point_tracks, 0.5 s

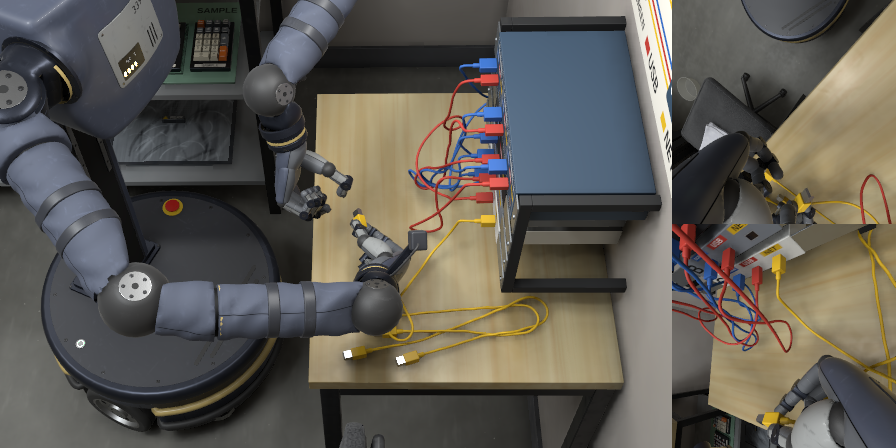R 41 7 1542, -47 -59 66, 69 22 69, 1, tips 15 34 124, 16 56 126, 6 45 63, -10 42 57, -21 41 51. L 5 -28 1540, 79 56 23, 57 -55 -61, 15, tips 17 -25 107, 17 -68 108, 6 -43 74, -10 -40 66, -21 -39 59. Camera 1394, -3 -55 -84
0: (402.9, 277.3, 1.462)
1: (357.7, 226.1, 1.534)
2: (367.0, 229.2, 1.549)
3: (0.015, 0.034, 0.124)
4: (0.016, 0.056, 0.126)
5: (0.006, 0.045, 0.063)
6: (-0.010, 0.042, 0.057)
7: (-0.021, 0.041, 0.051)
10: (274.2, 158.6, 1.513)
11: (345.0, 197.9, 1.530)
12: (331.6, 211.1, 1.551)
13: (0.017, -0.025, 0.107)
14: (0.017, -0.068, 0.108)
15: (0.006, -0.043, 0.074)
16: (-0.010, -0.040, 0.066)
17: (-0.021, -0.039, 0.059)

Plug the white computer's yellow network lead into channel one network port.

0: (400.3, 275.7, 1.463)
1: (363.5, 216.8, 1.531)
2: (372.6, 220.0, 1.545)
3: (0.020, 0.069, 0.107)
4: (0.024, 0.019, 0.105)
5: (0.006, 0.044, 0.063)
6: (-0.010, 0.042, 0.056)
10: (272.9, 158.8, 1.515)
11: (345.1, 194.0, 1.538)
12: (331.7, 208.9, 1.556)
17: (-0.021, -0.039, 0.060)
